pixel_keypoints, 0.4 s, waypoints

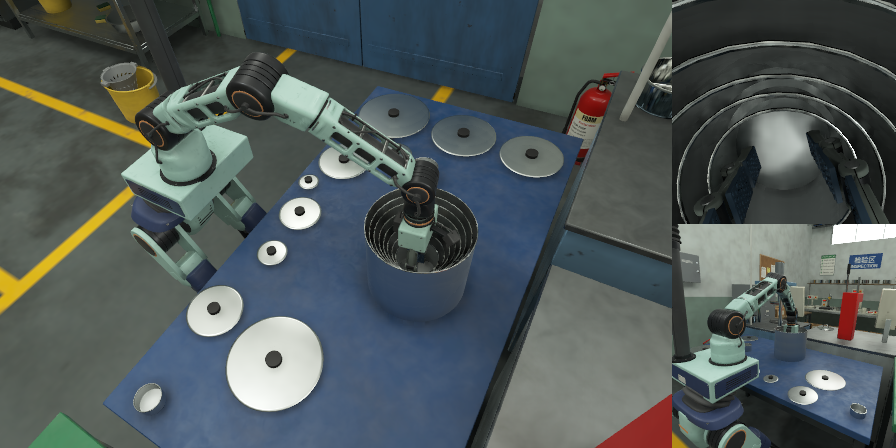R 193 101 1081, 10 64 76, -41 72 -56, 54. Base. Camera 971, -9 -63 -77

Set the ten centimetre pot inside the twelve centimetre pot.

R580516503582548500575578505
